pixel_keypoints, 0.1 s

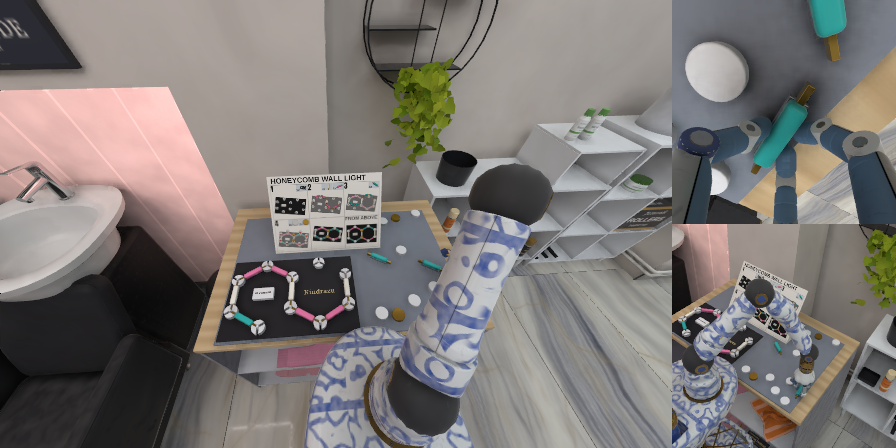R 419 221 778, 1 68 74, 98 -16 14, 19, tips 0 -20 147, 13 10 145, -13 10 145. Base. Head -4 47. Camera 748, 0 -68 -73

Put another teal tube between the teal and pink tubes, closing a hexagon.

R636563489617592491623589489t500508497i495494497m504495497 B500500500 E499500
